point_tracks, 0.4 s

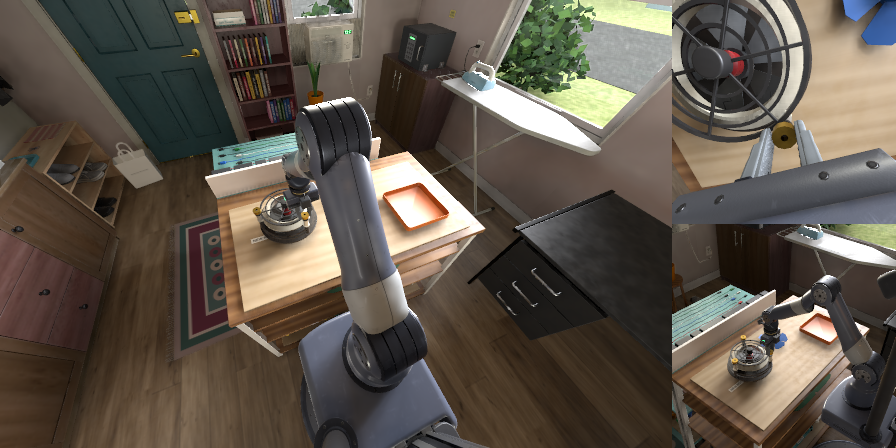R -116 -36 826, 0 61 79, 89 -35 28, 28. Base. Head -22 52. Camera 796, 0 -61 -79
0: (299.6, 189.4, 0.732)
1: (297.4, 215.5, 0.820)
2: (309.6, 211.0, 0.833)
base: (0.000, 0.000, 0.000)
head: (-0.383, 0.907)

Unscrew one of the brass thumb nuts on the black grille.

0: (299.9, 189.2, 0.729)
1: (302.3, 217.5, 0.811)
2: (305.5, 209.4, 0.835)
head: (-0.380, 0.904)
